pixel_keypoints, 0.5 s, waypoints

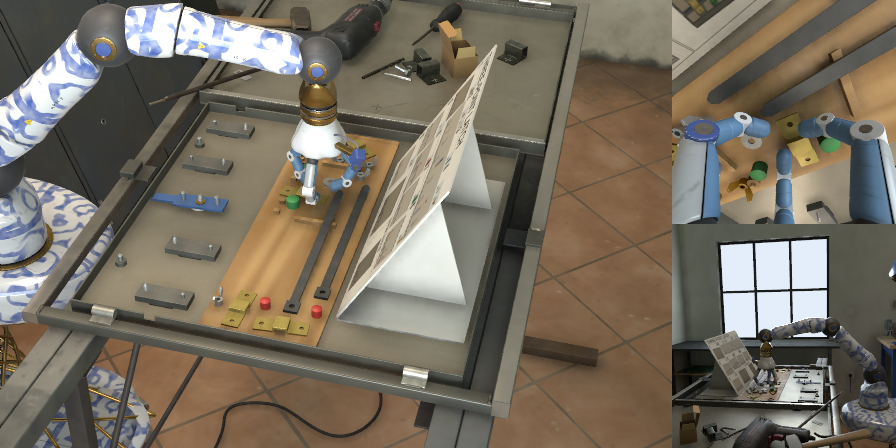R -28 -55 1896, 0 79 61, -97 15 -20, 34, tips 0 -25 133, 22 13 132, -22 12 133. Base. Camera 2024, 1 -80 -61

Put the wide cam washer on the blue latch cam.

R482344493498429494467438493t500500500i500500500m501500500
